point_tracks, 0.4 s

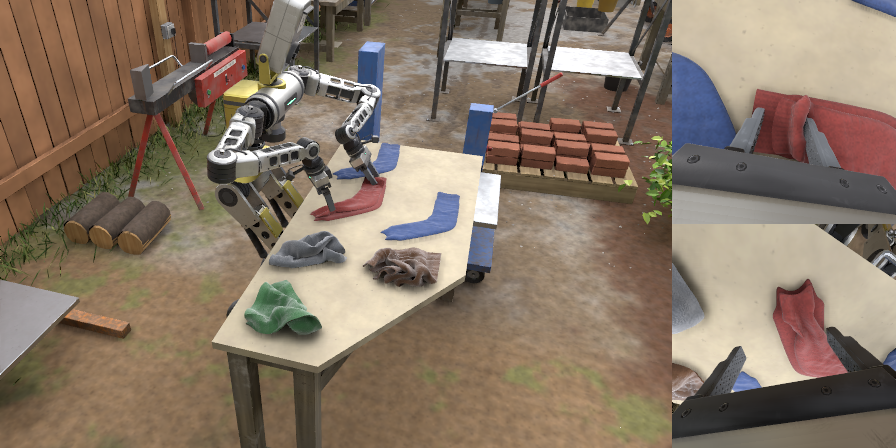R -35 -85 1836, 26 74 62, -36 -52 77, 105. L 150 -177 2087, 55 75 36, -21 54 -81, 50. Base. Camera 1803, 1 -83 -56
0: (314.6, 169.9, 1.762)
1: (331.2, 207.3, 1.788)
2: (318.6, 189.3, 1.885)
10: (357.0, 152.3, 2.044)
11: (372.3, 181.5, 2.058)
12: (375.1, 172.9, 2.116)
base: (0.000, 0.000, 0.000)

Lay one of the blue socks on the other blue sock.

0: (323.4, 162.3, 1.737)
1: (340.1, 200.4, 1.764)
2: (326.8, 182.5, 1.860)
10: (359.3, 143.5, 2.034)
11: (374.6, 172.9, 2.048)
12: (377.4, 164.5, 2.106)
